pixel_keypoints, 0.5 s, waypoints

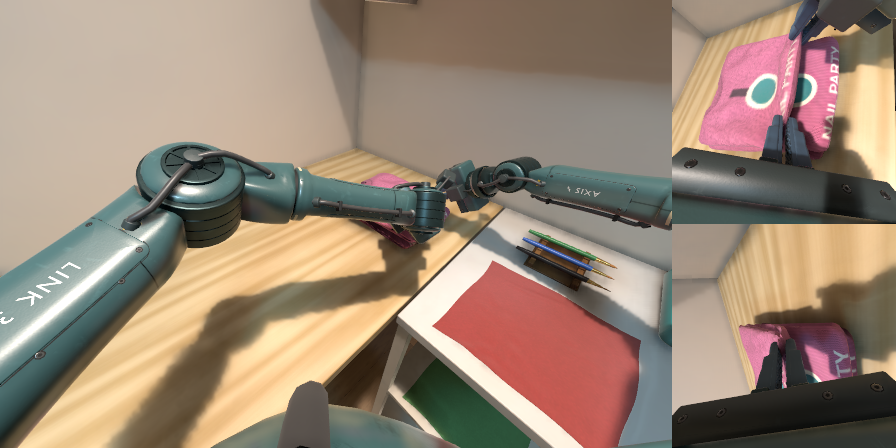R 271 -80 660, -37 7 93, 46 88 12, 7. L 166 -17 576, 16 1 99, 57 82 -10, 6. Base. Camera 1203, 0 -78 -63

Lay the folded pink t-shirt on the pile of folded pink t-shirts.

R643444493602453497605462495 L581486500575496500570486499 B500500500
